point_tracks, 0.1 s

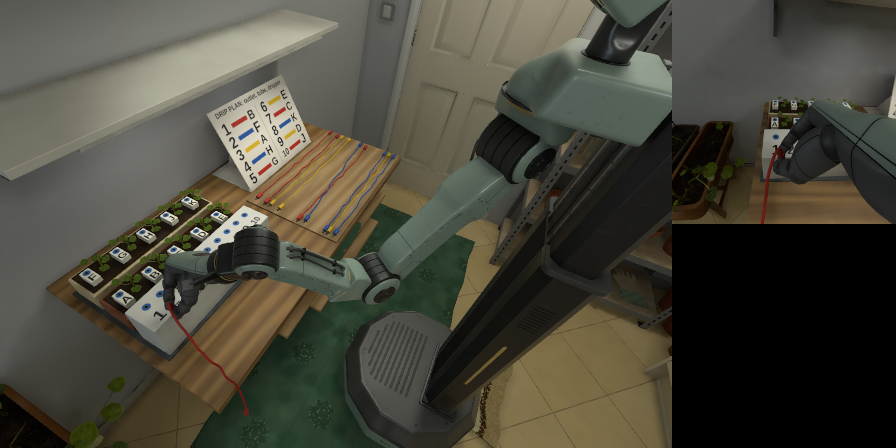R -325 165 651, -44 82 36, -67 -57 47, 2, tips 18 40 149, 22 68 151, 8 54 77, -13 51 68. Base. Camera 1613, 9 -69 -72
0: (189.6, 258.6, 0.607)
1: (175.2, 309.0, 0.646)
2: (170.5, 301.6, 0.656)
3: (0.018, 0.040, 0.149)
4: (0.022, 0.068, 0.151)
5: (0.008, 0.054, 0.077)
6: (-0.013, 0.051, 0.068)
base: (0.000, 0.000, 0.000)

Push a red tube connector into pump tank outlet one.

0: (189.5, 258.5, 0.607)
1: (175.0, 308.7, 0.646)
2: (170.6, 301.8, 0.656)
3: (0.020, 0.049, 0.147)
4: (0.023, 0.059, 0.148)
6: (-0.014, 0.051, 0.068)
